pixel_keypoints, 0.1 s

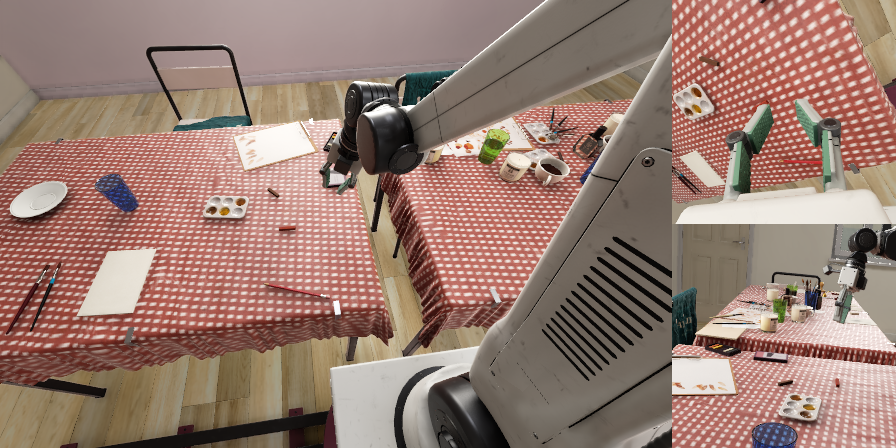R -5 -96 705, -27 44 86, 90 42 6, 28. Camera 670, 0 -60 -80

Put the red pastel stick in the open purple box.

R503414545475453518493455544
